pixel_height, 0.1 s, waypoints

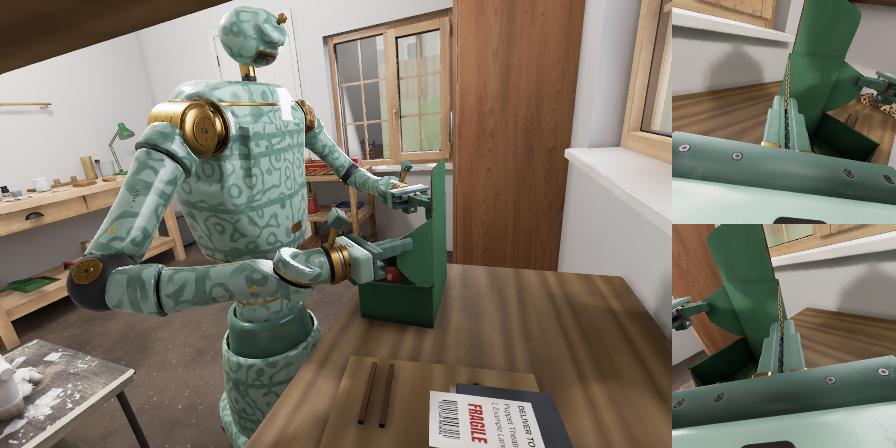R 99 230 565, 92 0 40, 40 -1 -92, 2. L 213 232 827, 33 0 -95, -95 1 -33, 2. Base. Camera 427, -3 30 95, 99 11 0

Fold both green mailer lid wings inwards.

R409245195500463500498 L433202193500538503498 B500501500
